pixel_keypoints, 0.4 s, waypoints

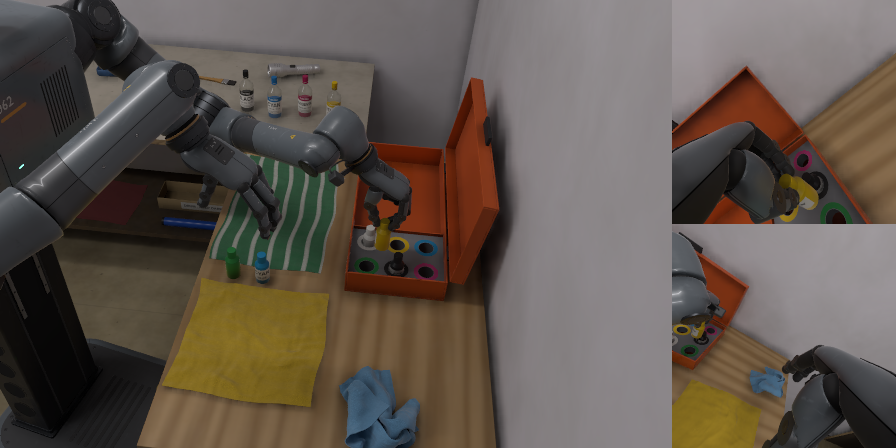R -152 -23 1009, -4 74 67, 95 24 -21, 96, tips 17 -13 122, 29 106 124, 6 107 125, -18 107 121. L 100 -5 1291, -5 73 68, -99 -11 5, 11, tips 17 -29 124, 25 -59 125, 6 -55 124, -13 -42 57. Base. Camera 1027, 4 -74 -67

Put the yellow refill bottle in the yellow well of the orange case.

R397382500 L571401538559471536568472536t501493498i500505499m500503498r500501501 B500500500
